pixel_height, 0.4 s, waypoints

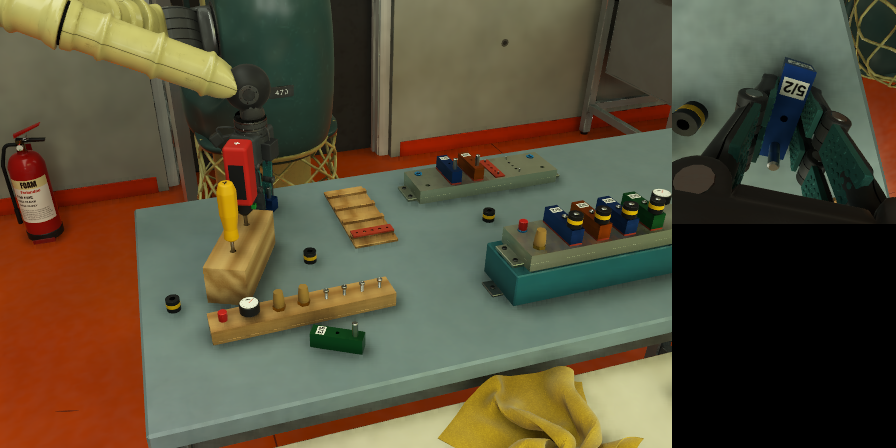R -174 653 1185, 0 100 0, 42 0 91, 21. Base. Camera 677, -1 52 85, 100 2 0

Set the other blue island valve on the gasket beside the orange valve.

R273179058500504500479 B500500500
